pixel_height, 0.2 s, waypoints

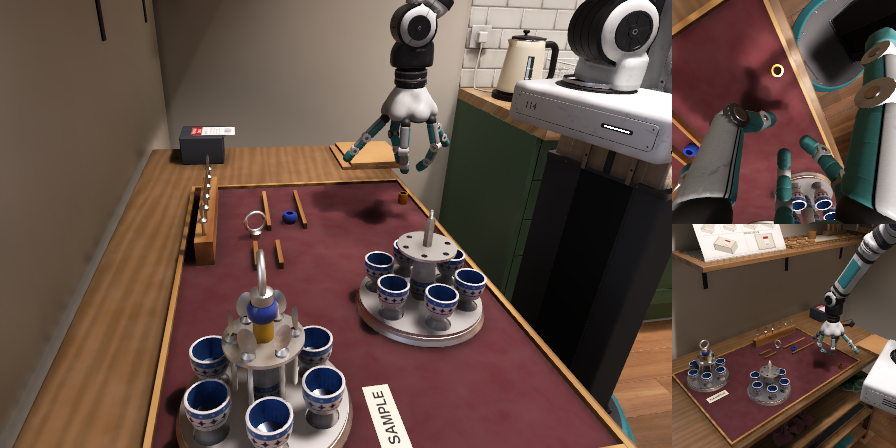R 154 301 889, 6 100 1, 36 -1 -93, 41, tips 0 -29 146, 112 -37 130, 17 23 146, -17 23 146, -113 -37 129. Base. Camera 431, 2 45 89, 100 -4 0

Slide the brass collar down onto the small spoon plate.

R405162109504535499496t500501500i501500500m499499500r501499500l501500500 B500500500
